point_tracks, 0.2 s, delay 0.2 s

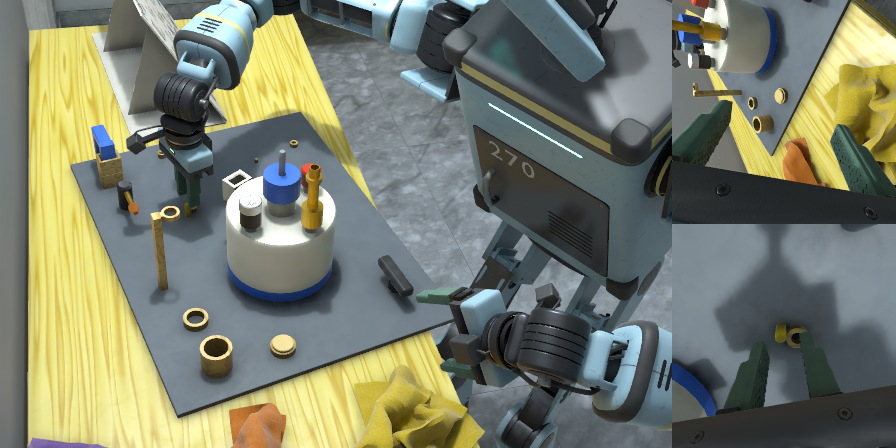R -265 -54 1585, -6 74 67, -59 -57 58, 29. L 137 142 1168, -52 3 85, 34 92 18, 90. Base. Camera 1911, 6 -74 -67
0: (183.7, 139.1, 1.505)
1: (194.1, 200.5, 1.570)
2: (180.7, 185.5, 1.599)
10: (499.9, 338.1, 1.065)
11: (451.4, 367.5, 1.178)
12: (425.1, 292.5, 1.158)
base: (0.000, 0.000, 0.000)

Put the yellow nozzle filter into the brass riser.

0: (183.1, 149.7, 1.515)
1: (193.4, 210.3, 1.580)
2: (180.1, 195.2, 1.609)
10: (499.7, 338.4, 1.065)
11: (451.3, 367.7, 1.178)
12: (424.9, 292.8, 1.158)
